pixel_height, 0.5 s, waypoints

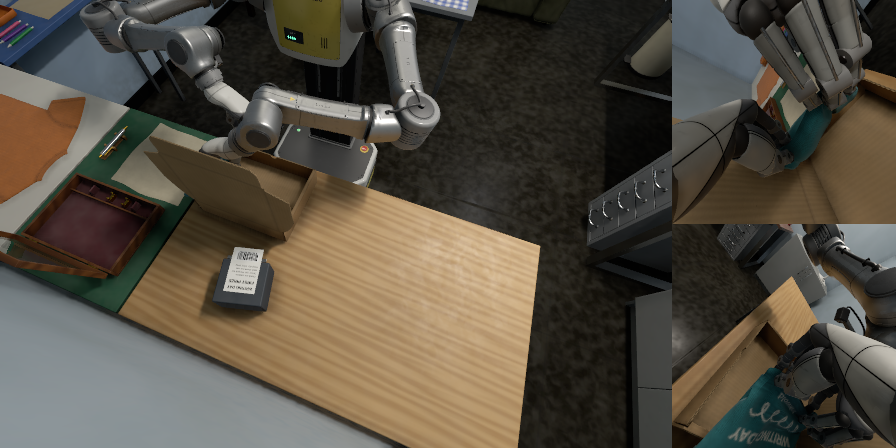R -244 652 557, -11 94 -33, 93 -2 -37, 0, tips 18 47 133, 26 63 136, 4 63 137, -12 54 131. L -285 670 448, -22 93 -28, 91 9 -40, 1, tips 18 -46 133, 26 -63 137, 7 -64 137, -11 -55 132. Base. Camera 812, 1 90 43, 100 -1 0

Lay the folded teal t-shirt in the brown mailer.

R270163093501506503500t506540475i495471486m501482490r500500500 L251197081505509509499t505461476i493532485m499518491r500501499 B500500500
